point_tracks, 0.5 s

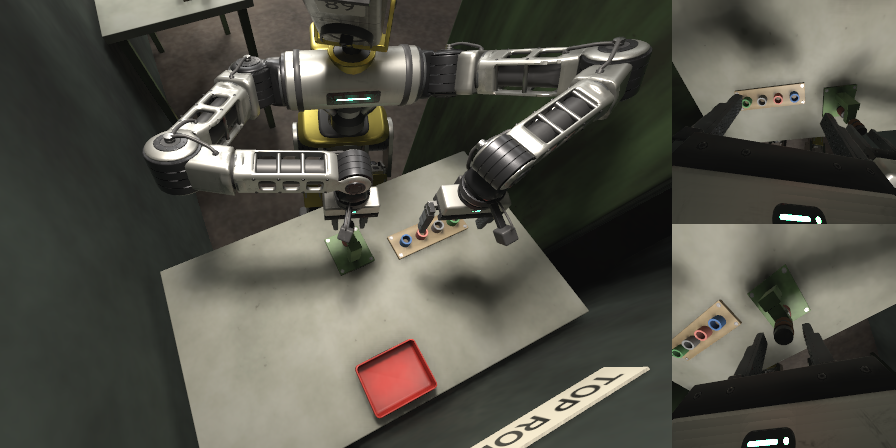R 30 -1 717, 0 42 91, -100 7 -3, 50. L 235 1 627, 0 42 91, -100 7 -4, 110. Base. Camera 793, 0 -42 -91
0: (350.2, 197.0, 0.608)
1: (362.9, 221.6, 0.718)
2: (332.6, 223.7, 0.715)
10: (475.2, 193.3, 0.518)
11: (419.0, 225.7, 0.625)
12: (482.1, 221.4, 0.629)
base: (0.000, 0.000, 0.000)

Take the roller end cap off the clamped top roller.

0: (349.9, 196.5, 0.607)
1: (351.8, 222.4, 0.716)
2: (343.2, 223.0, 0.715)
10: (475.1, 193.3, 0.518)
11: (419.0, 225.7, 0.625)
12: (482.1, 221.4, 0.629)
